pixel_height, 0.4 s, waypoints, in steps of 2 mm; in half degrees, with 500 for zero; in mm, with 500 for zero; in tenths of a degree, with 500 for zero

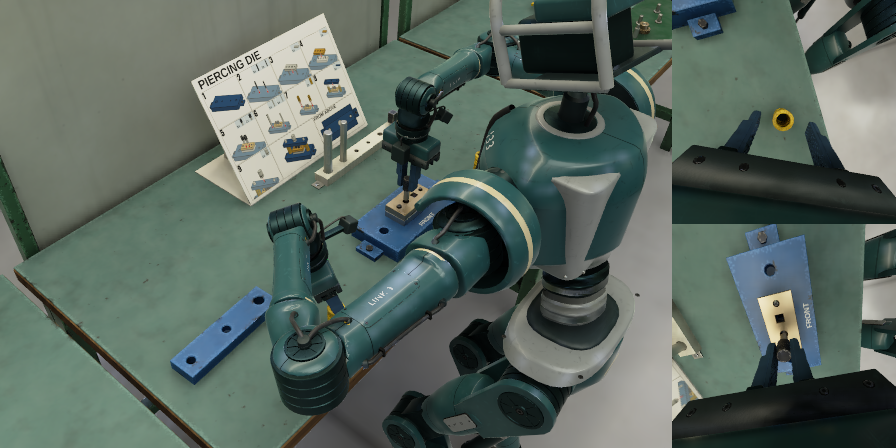R 151 897 1096, 0 100 1, 75 0 -66, 18. L -2 917 797, 32 94 11, 33 0 -95, 63. Base. Camera 1834, 0 68 73, 100 0 0

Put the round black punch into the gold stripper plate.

R406190457500500501493 L333296459500499500500 B499500500
